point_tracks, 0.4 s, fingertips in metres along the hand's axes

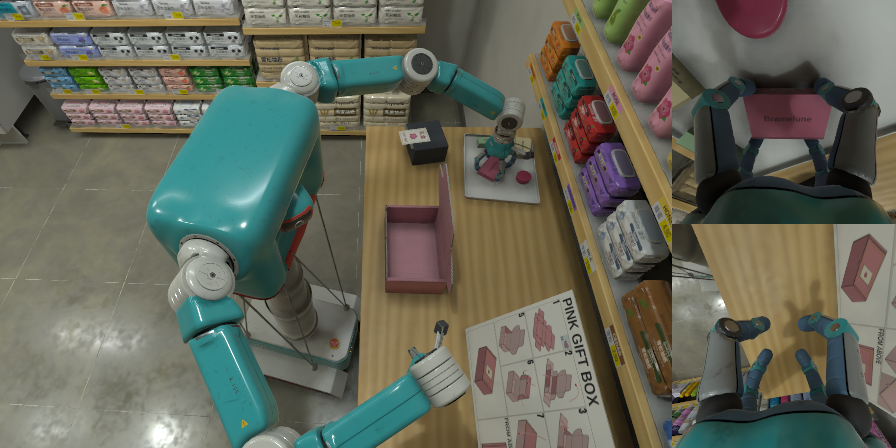R 180 305 815, 11 35 93, 48 80 -36, 44, tips 0 -29 123, 29 0 123, 0 29 123, -29 0 123. L 499 -184 1296, 9 54 84, 6 84 -55, 82, tips 0 49 123, 47 0 123, 0 -46 123, -45 0 123. Base. Camera 1891, -5 -54 -84
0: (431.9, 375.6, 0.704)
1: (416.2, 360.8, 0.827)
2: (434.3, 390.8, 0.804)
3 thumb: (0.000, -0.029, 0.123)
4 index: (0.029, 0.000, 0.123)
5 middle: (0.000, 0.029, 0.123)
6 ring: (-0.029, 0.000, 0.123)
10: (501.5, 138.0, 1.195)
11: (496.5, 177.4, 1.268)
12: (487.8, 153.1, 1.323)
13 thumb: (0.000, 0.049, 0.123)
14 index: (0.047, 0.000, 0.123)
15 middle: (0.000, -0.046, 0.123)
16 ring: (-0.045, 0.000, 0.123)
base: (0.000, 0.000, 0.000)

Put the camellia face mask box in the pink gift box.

0: (431.9, 375.6, 0.704)
1: (416.1, 360.6, 0.827)
2: (434.4, 391.0, 0.804)
4 index: (0.030, 0.000, 0.123)
6 ring: (-0.030, 0.000, 0.123)
10: (496.8, 129.2, 1.165)
11: (491.1, 168.4, 1.241)
12: (484.1, 147.5, 1.289)
13 thumb: (0.000, 0.041, 0.123)
14 index: (0.032, 0.000, 0.122)
15 middle: (0.000, -0.032, 0.122)
16 ring: (-0.032, 0.000, 0.122)
